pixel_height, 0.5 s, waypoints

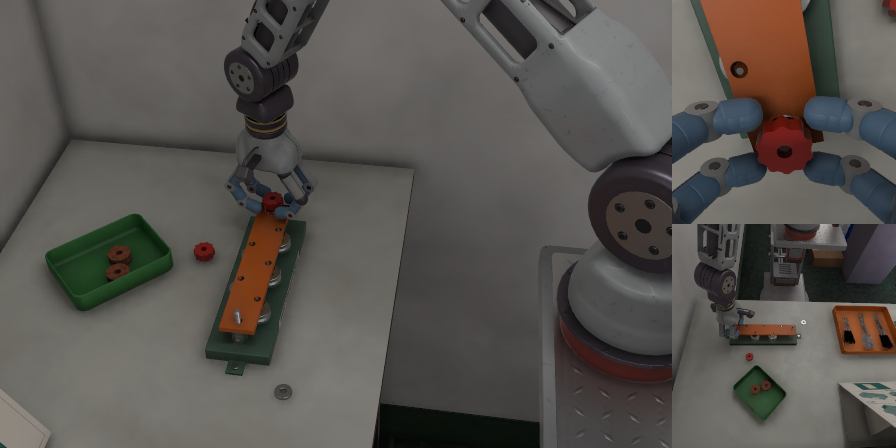R -110 908 1050, 0 100 0, -94 0 34, 22, tips 19 -19 130, 18 19 130, -18 19 130, -18 -19 131. Base. Camera 972, -1 67 74, 100 2 0

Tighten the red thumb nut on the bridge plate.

R272206064499361501499t500500500i500500500m500500500r500500500 B500500500
